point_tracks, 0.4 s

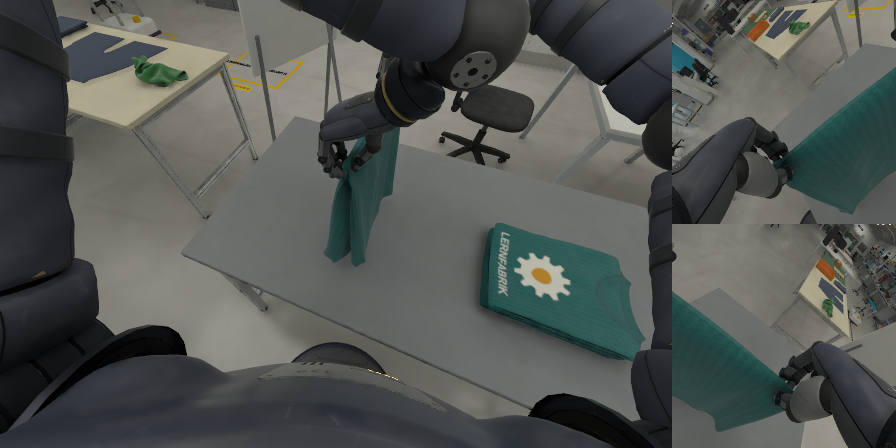R 124 -267 504, 1 54 84, -93 -31 21, 3, tips 16 40 123, 21 60 126, 4 58 125, -13 54 122, -27 54 109. L 26 -97 394, 0 54 84, 86 43 -28, 4, tips 16 -42 122, 20 -62 126, 4 -60 125, -13 -55 122, -27 -57 110. Base. Head 8 57. Camera 1479, 0 -54 -84
0: (409.3, 22.6, 0.403)
1: (400.5, 95.1, 0.502)
2: (389.5, 92.9, 0.506)
3: (0.016, 0.040, 0.123)
4: (0.021, 0.060, 0.126)
5: (0.004, 0.058, 0.125)
6: (-0.013, 0.054, 0.122)
7: (-0.027, 0.054, 0.109)
10: (356.8, 88.1, 0.293)
11: (357.8, 165.6, 0.391)
12: (344.8, 160.3, 0.397)
13: (0.016, -0.042, 0.122)
14: (0.020, -0.062, 0.126)
15: (0.004, -0.060, 0.125)
16: (-0.013, -0.055, 0.122)
17: (-0.027, -0.057, 0.110)
base: (0.000, 0.000, 0.000)
head: (0.148, 1.001)

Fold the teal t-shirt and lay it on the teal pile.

0: (418.4, 16.5, 0.392)
1: (406.2, 92.2, 0.490)
2: (396.8, 89.6, 0.495)
3: (0.018, 0.068, 0.110)
4: (0.020, 0.040, 0.118)
5: (0.005, 0.050, 0.121)
6: (-0.013, 0.052, 0.121)
7: (-0.027, 0.055, 0.109)
10: (347.0, 76.8, 0.290)
11: (349.0, 157.7, 0.388)
12: (338.8, 152.6, 0.394)
13: (0.019, -0.067, 0.110)
14: (0.020, -0.043, 0.119)
15: (0.005, -0.052, 0.122)
16: (-0.013, -0.055, 0.121)
17: (-0.027, -0.058, 0.110)
